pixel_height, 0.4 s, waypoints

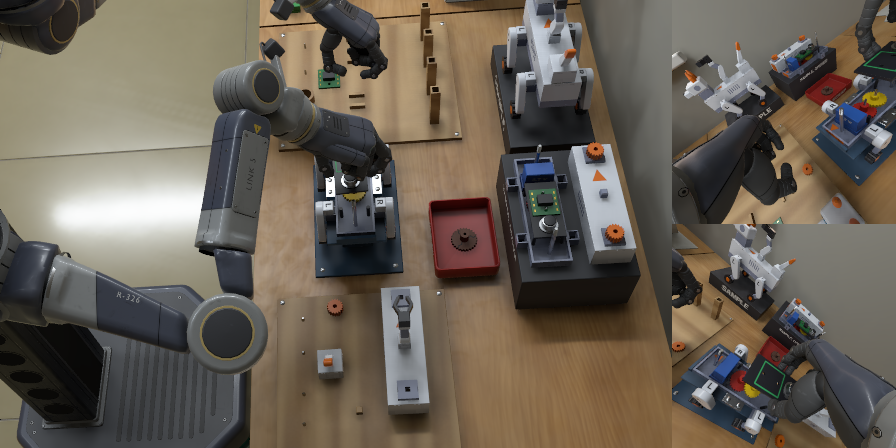R -47 999 714, 2 100 0, 100 -2 8, 44, tips 15 15 125, 23 73 125, 6 74 125, -10 41 59, -22 41 54. L -44 1052 932, -4 97 -22, -97 1 22, 11, tips 17 -28 106, 18 -65 108, 6 -43 74, -10 -40 66, -21 -39 59. Base. Camera 1181, -6 85 53, 100 7 0

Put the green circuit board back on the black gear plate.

R353175143500504500485t500507500i500496499m500498499r500500501l500500500 L353076128500501500500t500500500i499500500m500500500r500500500l500500500 B500500500
